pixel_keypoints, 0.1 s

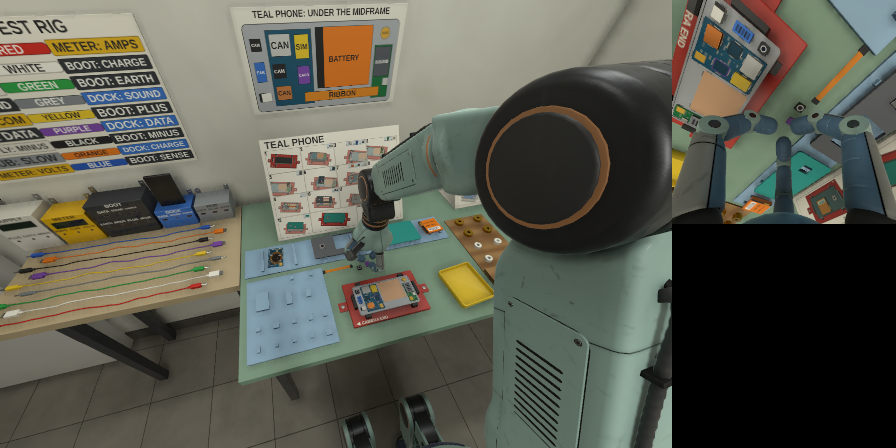R 88 101 667, 0 71 71, -36 -66 66, 17, tips 0 -17 133, 14 8 132, -15 8 133. Base. Head -14 46. Camera 1396, 0 -70 -72

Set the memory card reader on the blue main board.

R536505546534558538528540545t500500500i500500500m500500500 B500500500 E500500
